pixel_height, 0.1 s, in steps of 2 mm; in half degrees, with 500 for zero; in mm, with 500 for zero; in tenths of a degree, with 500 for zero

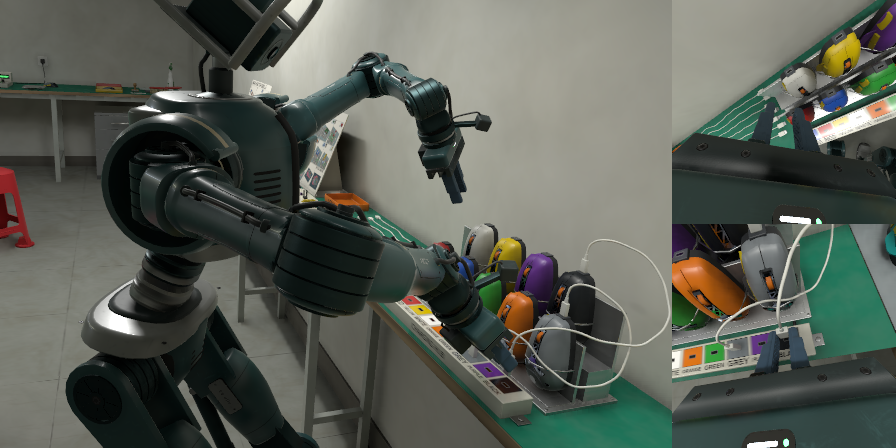R 283 432 807, 65 72 25, 36 0 -93, 15. L 260 259 1153, 45 86 27, -34 43 -84, 26. Base. Camera 1307, 2 28 96, 100 -7 0

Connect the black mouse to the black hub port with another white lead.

R502361435500500500485 L452189524504504503500 B500500500
